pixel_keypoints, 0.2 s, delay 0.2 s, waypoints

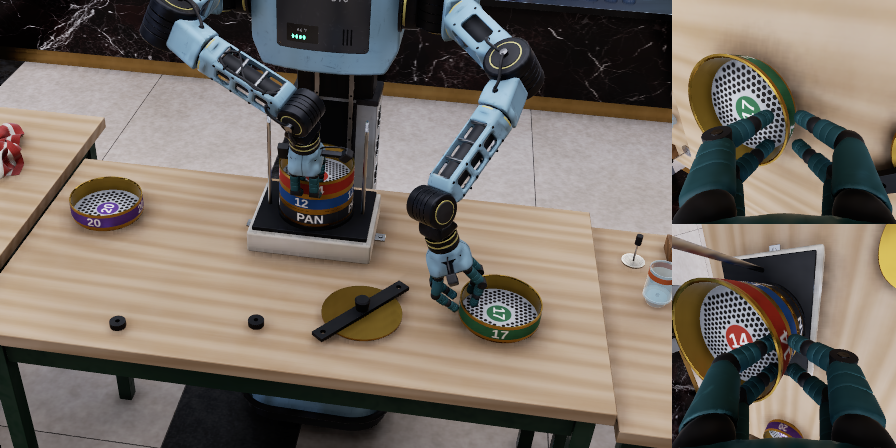R -53 -74 1784, 4 57 82, -16 82 -56, 7, tips 18 -12 131, 19 11 130, -19 11 130, -19 -12 131. L 240 138 1696, 32 76 56, -95 27 18, 20, tips 18 18 131, 19 -18 131, -19 -18 131, -19 17 131. Base. Camera 1145, 3 -81 -58

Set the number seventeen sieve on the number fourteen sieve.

R451358489458401493454433485t500488500i500513500m500513500r500488499 L608549507616621507630616508t500494500i500506500m500506500r500492500 B500501500
